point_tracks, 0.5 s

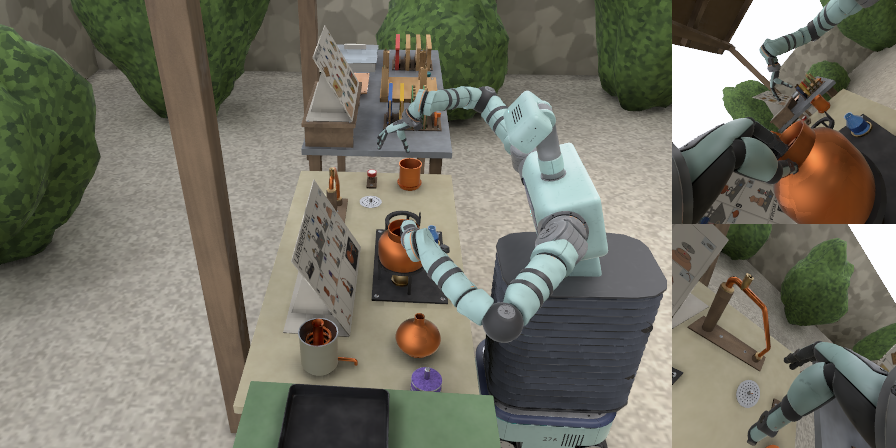R 199 -260 2046, 3 82 57, -94 -18 30, 81, tips 13 -10 103, 18 89 104, 3 90 105. L 207 46 1722, -3 45 89, 16 88 -44, 0, tips 13 -33 104, 18 -43 105, 3 -45 106. Base. Camera 1922, -2 -82 -57
0: (393.6, 115.3, 1.978)
1: (406.8, 149.6, 2.031)
2: (378.6, 145.5, 2.062)
3: (0.013, -0.010, 0.103)
4: (0.018, 0.089, 0.104)
5: (0.003, 0.090, 0.105)
10: (412.5, 220.1, 1.615)
11: (407.1, 242.0, 1.718)
12: (405.6, 235.9, 1.727)
13: (0.013, -0.033, 0.104)
14: (0.018, -0.043, 0.105)
15: (0.003, -0.045, 0.106)
base: (0.000, 0.000, 0.000)

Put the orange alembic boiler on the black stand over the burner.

0: (383.4, 129.3, 2.041)
1: (391.9, 161.4, 2.100)
2: (373.4, 158.5, 2.120)
3: (0.013, 0.010, 0.105)
4: (0.018, 0.068, 0.106)
5: (0.003, 0.068, 0.105)
10: (412.9, 215.9, 1.607)
11: (407.6, 238.7, 1.709)
12: (405.8, 231.4, 1.719)
13: (0.013, -0.030, 0.104)
14: (0.018, -0.047, 0.105)
15: (0.003, -0.048, 0.106)
